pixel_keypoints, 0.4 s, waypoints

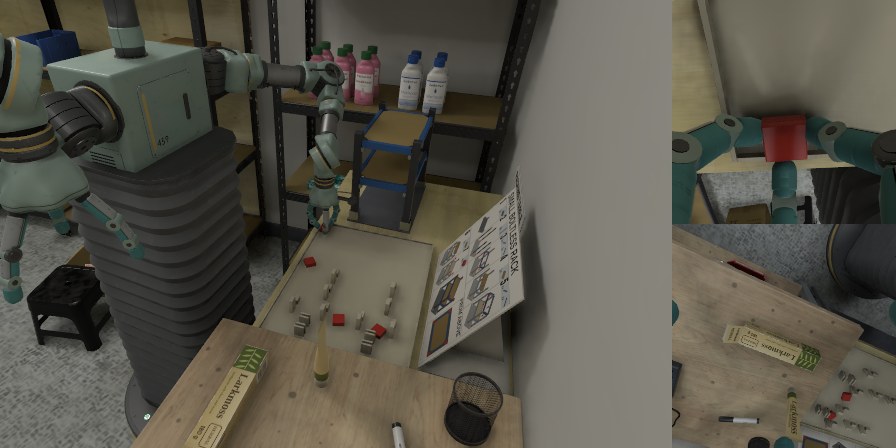R -354 40 567, -3 82 57, 39 -51 77, 142, tips 0 -82 147, 71 41 147, -71 41 147. L -38 7 1327, -3 82 56, 16 56 -81, 28, tips 0 23 146, 19 -12 146, -17 -10 145. Base. Camera 781, 3 -82 -57

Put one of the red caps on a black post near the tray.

R205425500t500500500m500500500 L490415456490471465489462455t500493497i493510496m506503498 B500500500
